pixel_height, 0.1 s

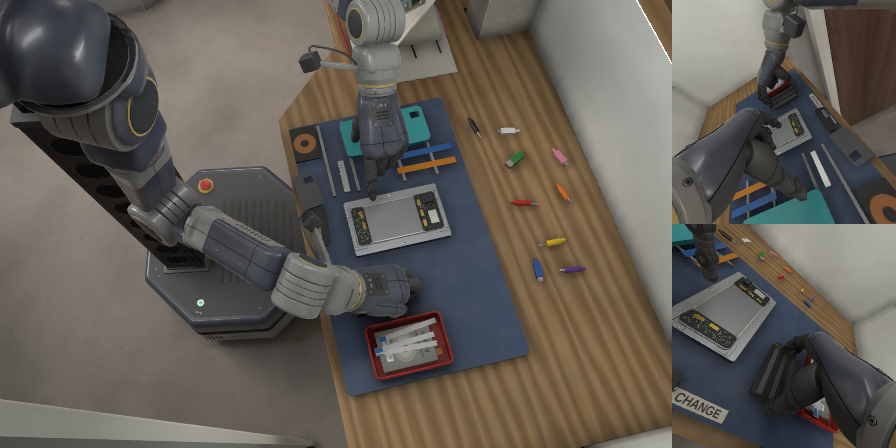R 38 897 233, -1 100 0, 97 0 22, 83, tips 15 -1 125, 24 97 126, 6 97 125, -10 43 56, -22 42 51. L 17 837 440, -14 99 -8, -24 5 97, 71, tips 15 12 123, 15 -104 124, 6 -43 74, -10 -40 66, -22 -39 59. Base. Camera 920, -3 93 37, 100 4 0

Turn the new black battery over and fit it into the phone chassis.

R379293027500500500485t501523501i499489501m500487500r500500500l500500500 L364166087496500500481t500489502i500517502m500500500r500500500l500500500
